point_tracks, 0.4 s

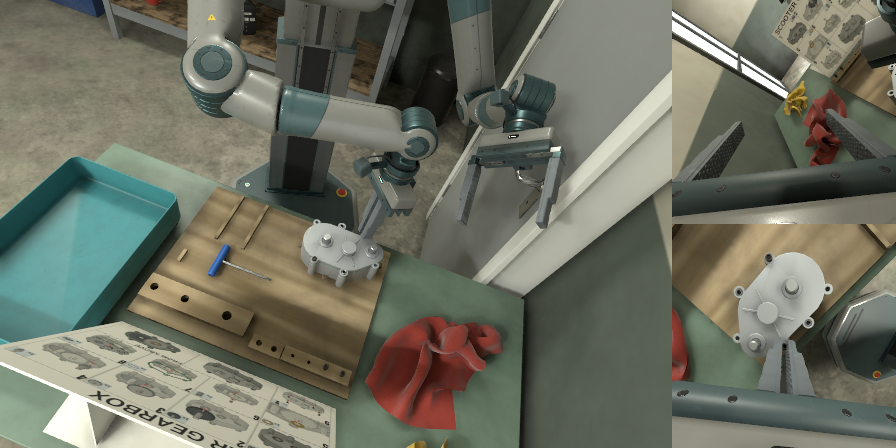R 66 14 859, -26 64 72, -29 -76 58, 8. L 282 -10 686, -34 90 -28, -68 -3 73, 128. Base. Camera 757, 18 -58 -79
0: (385.3, 190.3, 0.773)
1: (367.7, 234.2, 0.851)
2: (363.4, 224.4, 0.867)
10: (513.5, 157.8, 0.720)
11: (459.4, 216.2, 0.740)
12: (544.3, 218.1, 0.632)
base: (0.000, 0.000, 0.000)

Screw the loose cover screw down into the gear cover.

0: (385.2, 190.7, 0.773)
1: (373.9, 234.7, 0.856)
2: (357.1, 224.4, 0.863)
10: (513.5, 157.9, 0.720)
11: (459.4, 216.4, 0.740)
12: (544.2, 218.3, 0.632)
